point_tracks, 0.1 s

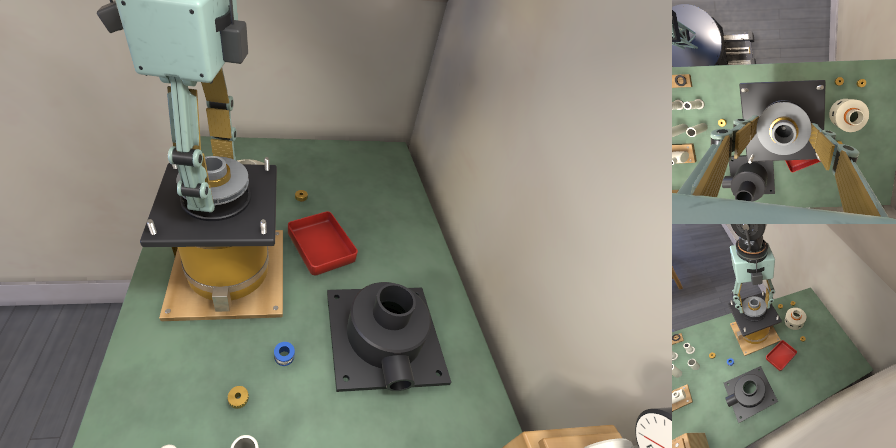R -178 -74 549, -9 71 70, 8 -70 71, 99. Camera 581, 9 -71 -70
0: (198.0, 92.8, 0.465)
1: (197.5, 198.3, 0.507)
2: (223.1, 148.6, 0.591)

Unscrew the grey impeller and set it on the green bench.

0: (198.2, 92.9, 0.465)
1: (214.4, 196.1, 0.513)
2: (208.7, 150.1, 0.585)
